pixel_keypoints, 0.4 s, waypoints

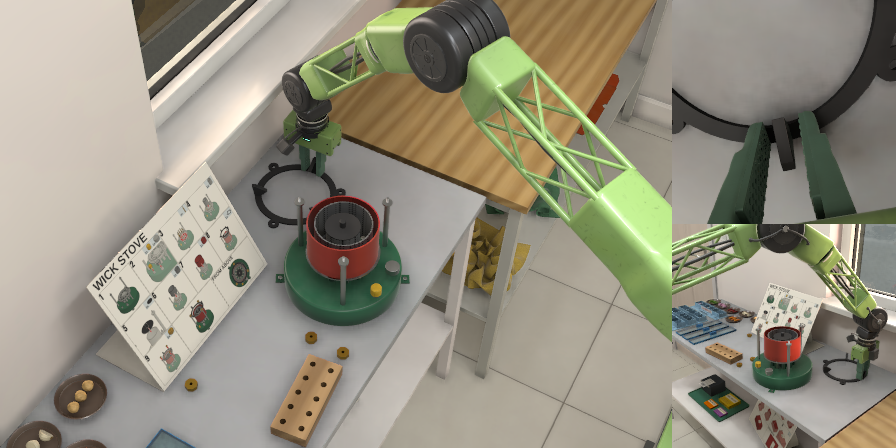R -49 -112 2023, -1 66 75, -89 -35 30, 25. Base. Camera 1445, 0 -66 -75

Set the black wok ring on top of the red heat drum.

R476360501480424503472420499 B500500500
